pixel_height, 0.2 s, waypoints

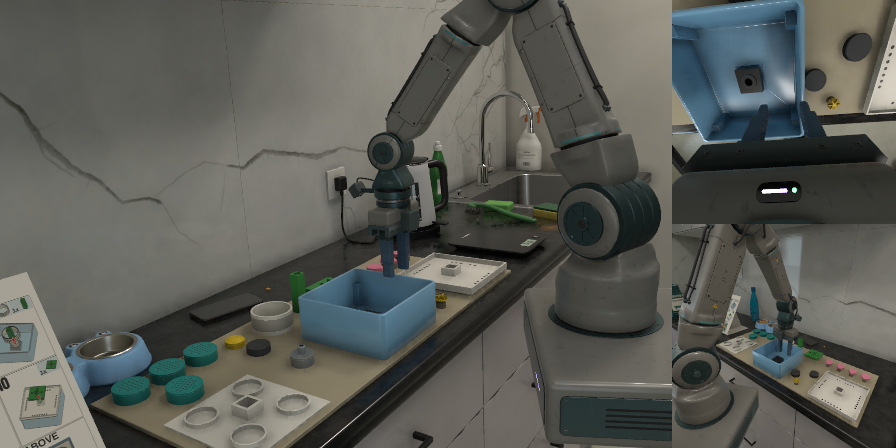R 88 385 1147, -1 100 -1, 59 1 80, 43. Base. Camera 506, -2 25 97, 100 7 0

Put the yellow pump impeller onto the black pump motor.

R415260121500500499498 B500500500
